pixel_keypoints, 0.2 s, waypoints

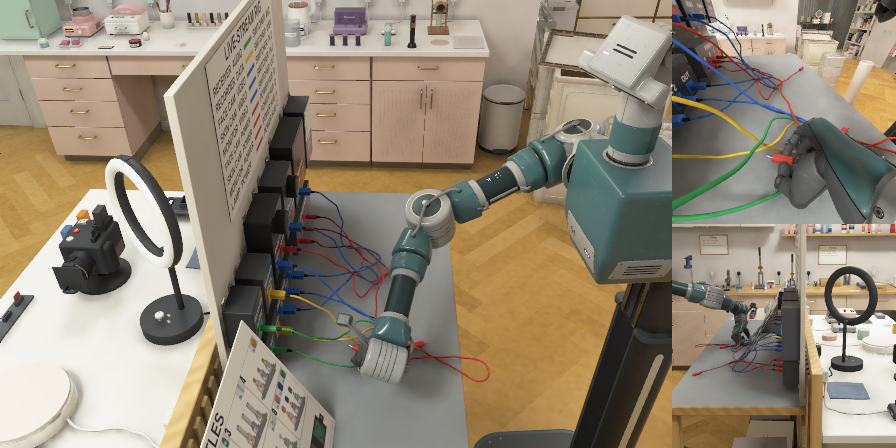R 51 279 1272, -43 49 76, 57 -50 65, 0, tips 16 36 106, 19 56 107, 6 44 66, -9 41 58, -21 40 53. Base. Camera 972, -3 -81 -58

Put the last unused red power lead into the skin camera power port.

R550653491519688490526676493t504521486i505479487m500500497r499501498l500501498 B500500500
